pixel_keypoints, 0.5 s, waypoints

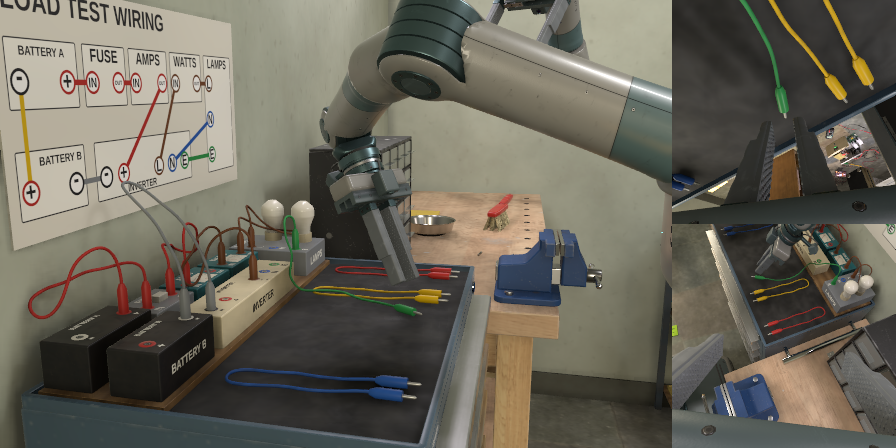R 347 -358 1324, -45 84 -29, -69 -13 71, 128. L 104 78 1025, 34 92 -18, 73 -14 67, 21. Base. Camera 344, -1 -98 -20

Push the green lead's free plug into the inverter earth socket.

R693165500 L538510508574612508558620507 B500500500
